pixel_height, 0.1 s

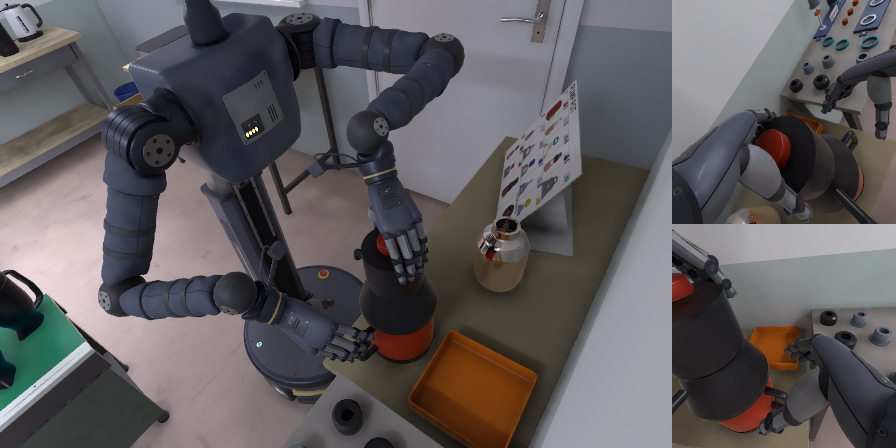R -90 665 409, 52 74 43, 64 0 -77, 96, tips 15 -10 123, 21 104 125, 4 104 125, -12 105 122, -28 103 103. L 8 565 485, 0 100 0, -29 0 96, 96, tips 15 19 120, 21 -117 118, 4 -113 122, -12 -108 121, -28 -100 105. Camera 860, -12 70 71, 99 17 0

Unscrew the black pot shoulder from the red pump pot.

R346319195t500500500i500501500r500500500l500500500 L390251294500500500500t502464504i499518506m500512502r500503500l500495497
